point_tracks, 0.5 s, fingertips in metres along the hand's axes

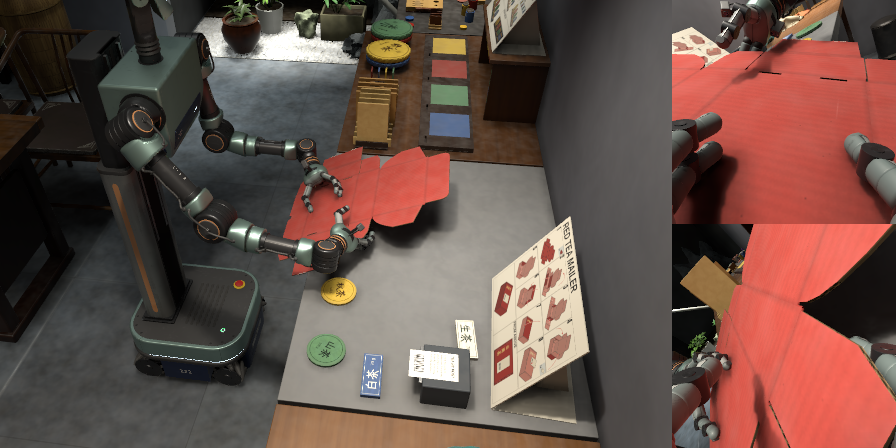R 64 -2 1778, 39 -38 84, 64 77 5, 90, tips 0 -54 146, 12 52 147, -12 53 147. L -40 -78 1937, 27 75 -60, -83 49 25, 90, tips 0 54 146, 12 -53 147, -12 -54 146. Base. Camera 2054, -1 -75 -67
0: (341.0, 238.4, 1.677)
1: (344.8, 208.1, 1.775)
2: (368.1, 236.4, 1.781)
3 thumb: (0.000, -0.054, 0.146)
4 index: (0.012, 0.052, 0.147)
5 middle: (-0.012, 0.053, 0.147)
10: (313.8, 173.4, 2.010)
11: (309.1, 207.6, 1.951)
12: (336.9, 190.7, 1.924)
13 thumb: (0.000, 0.054, 0.146)
14 index: (0.012, -0.053, 0.147)
15 middle: (-0.012, -0.054, 0.146)
base: (0.000, 0.000, 0.000)

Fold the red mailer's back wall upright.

0: (342.1, 236.6, 1.693)
1: (345.2, 206.5, 1.790)
2: (368.6, 234.4, 1.796)
4 index: (0.012, 0.053, 0.147)
10: (316.6, 172.2, 2.004)
11: (308.9, 206.4, 1.948)
12: (340.0, 194.5, 1.932)
13 thumb: (0.000, 0.055, 0.145)
15 middle: (-0.012, -0.052, 0.147)
